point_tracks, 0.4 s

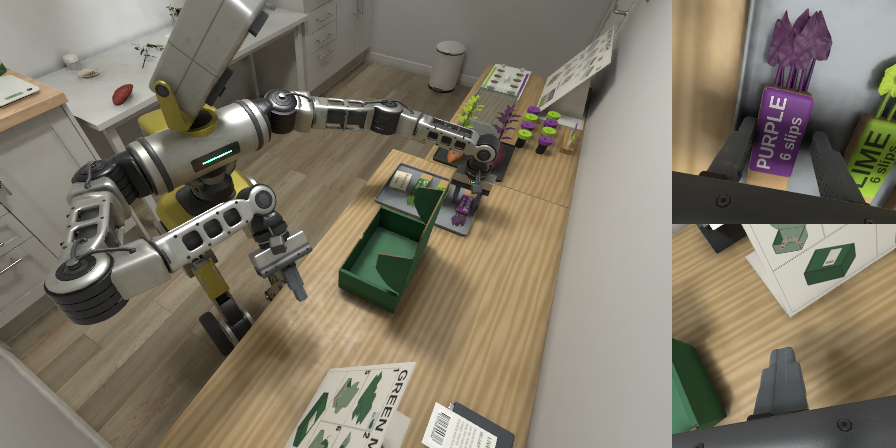R -73 143 698, 38 89 23, -80 45 -40, 0. L 407 -67 1083, 0 66 75, -87 -37 33, 51. Base. Camera 1552, 1 -66 -75
0: (274.6, 241.3, 0.670)
1: (303.4, 290.4, 0.702)
2: (295.2, 295.6, 0.694)
10: (474.9, 172.8, 0.993)
11: (452.3, 198.1, 1.094)
12: (474.3, 205.9, 1.071)
base: (0.000, 0.000, 0.000)

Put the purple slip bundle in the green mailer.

0: (274.6, 241.3, 0.670)
1: (303.5, 290.4, 0.702)
2: (295.3, 295.6, 0.694)
10: (475.2, 172.3, 0.991)
11: (454.6, 198.4, 1.090)
12: (472.3, 204.7, 1.072)
